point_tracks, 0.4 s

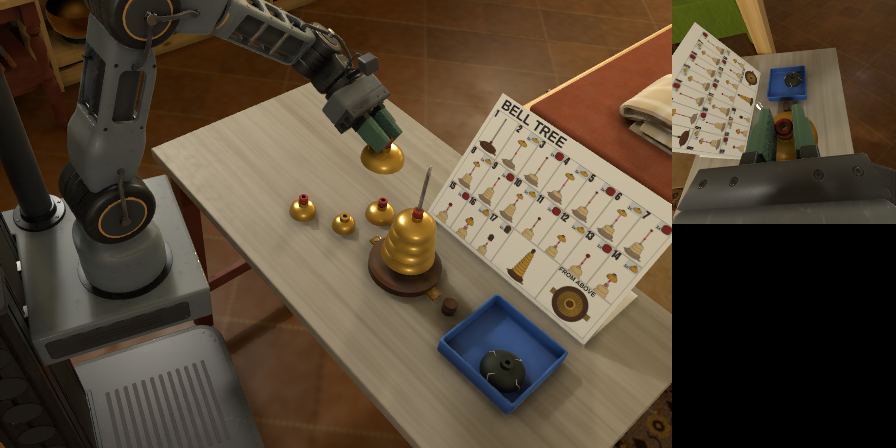R 82 -143 1030, 64 77 -4, -66 52 -54, 21. Base. Camera 1734, 8 -67 -74
0: (338.5, 81.5, 1.035)
1: (392.4, 131.1, 1.041)
2: (377.0, 142.1, 1.019)
base: (0.000, 0.000, 0.000)

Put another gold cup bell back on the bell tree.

0: (383.8, 73.4, 1.014)
1: (437.5, 124.6, 1.018)
2: (426.4, 133.3, 1.001)
